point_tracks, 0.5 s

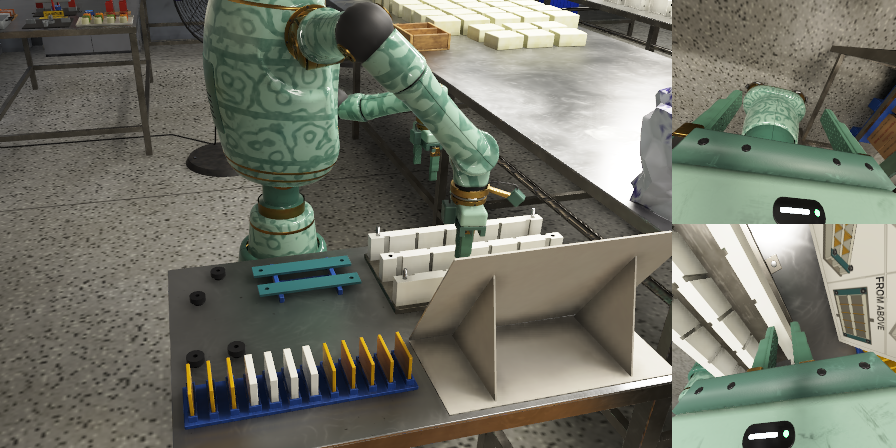R 241 61 1228, 0 88 48, 3 48 -88, 20. L 249 -158 1802, -1 88 47, 25 46 -85, 110. Base. Camera 1545, 1 -88 -47
0: (467.4, 198.4, 1.171)
1: (459.1, 249.3, 1.246)
2: (463.3, 260.2, 1.211)
10: (427.0, 125.9, 1.746)
11: (432.5, 175.9, 1.747)
12: (415.6, 158.1, 1.858)
base: (0.000, 0.000, 0.000)

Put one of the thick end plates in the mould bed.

0: (407.1, 216.3, 1.103)
1: (407.9, 270.0, 1.176)
2: (399.6, 280.7, 1.144)
10: (427.1, 125.8, 1.746)
11: (432.6, 175.8, 1.747)
12: (415.7, 158.0, 1.858)
